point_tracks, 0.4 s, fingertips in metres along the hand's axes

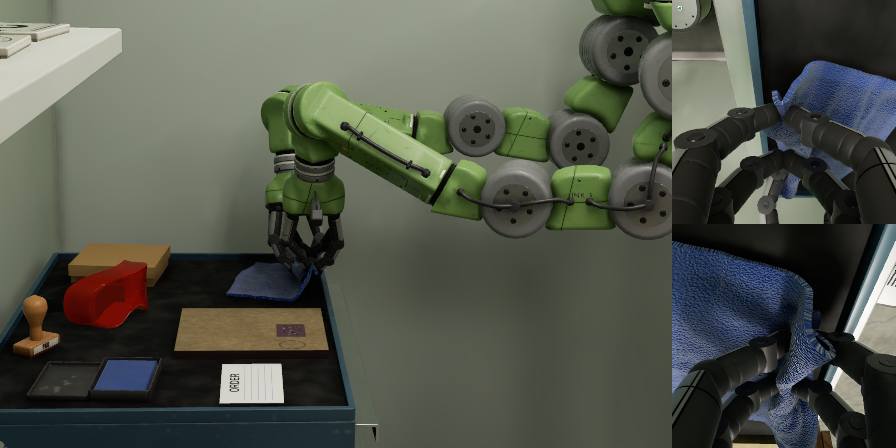R -65 65 1799, 5 99 -10, 98 -3 18, 2, tips 18 0 146, 18 18 147, -18 8 148, -18 -9 148. L -38 49 1692, -4 83 55, -100 -1 -5, 1, tips 18 7 147, 18 -10 148, -18 -5 147, -18 5 147. Camera 518, 2 -97 -24
0: (292.1, 190.3, 1.811)
1: (288.7, 263.0, 1.797)
2: (301.8, 262.6, 1.801)
3 thumb: (0.018, 0.000, 0.146)
4 index: (0.018, 0.018, 0.147)
5 middle: (-0.018, 0.008, 0.148)
6 ring: (-0.018, -0.009, 0.148)
10: (312.8, 188.9, 1.625)
11: (304.0, 254.9, 1.691)
12: (317.4, 255.0, 1.693)
13 thumb: (0.018, 0.007, 0.147)
14 index: (0.018, -0.010, 0.148)
15 middle: (-0.018, -0.005, 0.147)
16 ring: (-0.018, 0.005, 0.147)

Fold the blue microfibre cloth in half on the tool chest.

0: (294.5, 184.6, 1.812)
1: (291.5, 257.3, 1.798)
2: (303.6, 256.9, 1.802)
3 thumb: (0.018, 0.025, 0.130)
4 index: (0.018, -0.021, 0.125)
5 middle: (-0.018, -0.031, 0.121)
6 ring: (-0.018, 0.030, 0.121)
10: (312.9, 188.8, 1.625)
11: (304.3, 254.8, 1.691)
12: (317.2, 254.9, 1.693)
13 thumb: (0.018, -0.020, 0.131)
14 index: (0.018, 0.030, 0.122)
15 middle: (-0.018, 0.031, 0.121)
16 ring: (-0.018, -0.031, 0.121)
